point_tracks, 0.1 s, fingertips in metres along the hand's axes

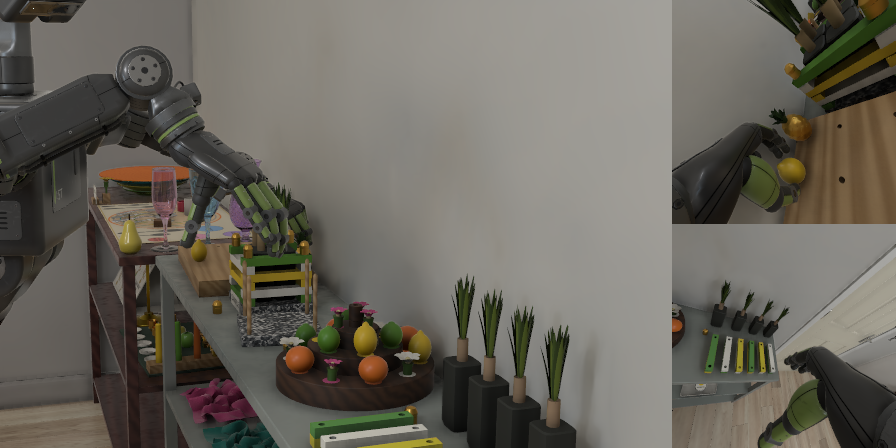R -125 21 1234, -1 98 20, 97 5 -24, 96, tips 15 -12 123, 21 106 124, 4 106 125, -13 107 122, -28 104 102. L -99 54 2326, 28 93 25, -75 5 66, 45, tips 15 -17 124, 23 -77 125, 6 -77 125, -10 -40 66, -21 -40 59. Base. Camera 580, 1 -98 -19
0: (230.8, 142.2, 1.211)
1: (187.4, 237.8, 1.248)
2: (277.8, 243.3, 1.220)
3 thumb: (0.015, -0.012, 0.123)
4 index: (0.021, 0.106, 0.124)
5 middle: (0.004, 0.106, 0.125)
6 ring: (-0.013, 0.107, 0.122)
7 little: (-0.028, 0.104, 0.102)
10: (276.3, 197.6, 2.296)
11: (281.5, 247.0, 2.347)
12: (302.1, 246.0, 2.304)
13 thumb: (0.015, -0.017, 0.124)
14 index: (0.023, -0.077, 0.125)
15 middle: (0.006, -0.077, 0.125)
16 ring: (-0.010, -0.040, 0.066)
17 little: (-0.021, -0.040, 0.059)
base: (0.000, 0.000, 0.000)

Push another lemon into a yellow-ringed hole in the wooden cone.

0: (230.5, 142.1, 1.210)
1: (187.1, 237.8, 1.248)
2: (277.5, 243.3, 1.220)
10: (276.2, 199.7, 2.297)
11: (281.3, 249.0, 2.349)
12: (302.0, 248.0, 2.305)
16 ring: (-0.010, -0.040, 0.067)
